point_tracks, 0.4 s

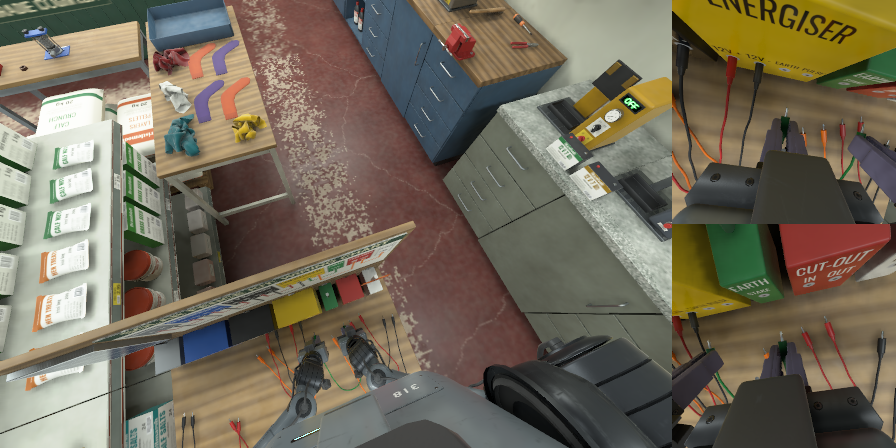R 39 415 869, -20 9 98, 94 -27 22, 11. L -78 451 862, -1 1 100, 94 -35 1, 11. Base. Camera 1061, 0 -36 -93
0: (353.9, 343.4, 0.752)
1: (341.4, 331.5, 0.866)
2: (348.8, 328.5, 0.873)
10: (311.8, 358.6, 0.742)
11: (318.6, 338.7, 0.862)
12: (311.1, 341.6, 0.862)
base: (0.000, 0.000, 0.000)

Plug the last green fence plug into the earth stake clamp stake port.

0: (344.0, 332.0, 0.795)
1: (333.5, 320.8, 0.909)
2: (338.1, 319.0, 0.914)
10: (306.4, 346.2, 0.780)
11: (312.7, 328.4, 0.900)
12: (308.0, 330.1, 0.900)
